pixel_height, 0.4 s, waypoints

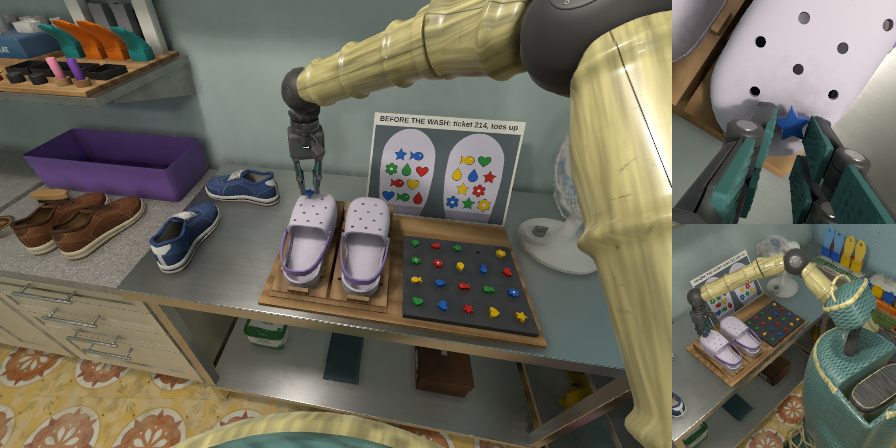R -69 441 642, 0 100 0, -99 0 -15, 22. Base. Camera 614, 0 67 74, 100 0 0

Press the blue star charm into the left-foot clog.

R309186163500500500494 B500500500
